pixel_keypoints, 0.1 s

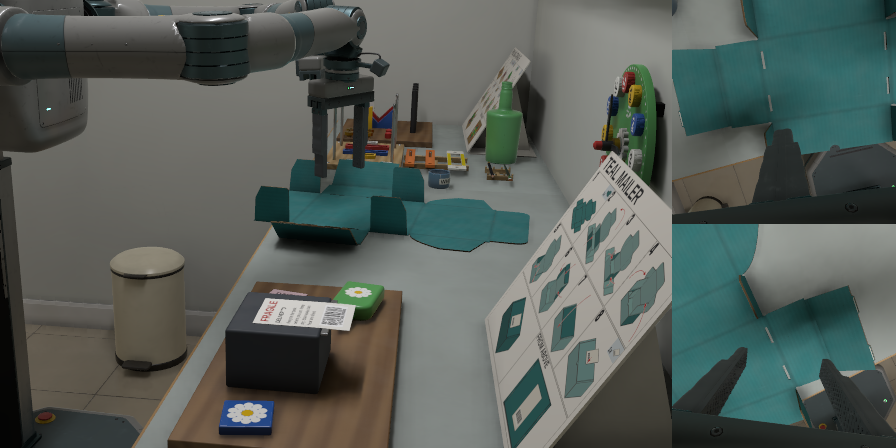R 8 -110 1554, -2 94 33, -71 22 -66, 90. L -33 -201 1794, 4 96 27, -24 27 -93, 0. Base. Camera 1332, 3 -95 -30

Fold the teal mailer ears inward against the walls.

R515313503539404492487410512 L453277480458363480460360480 B500500500
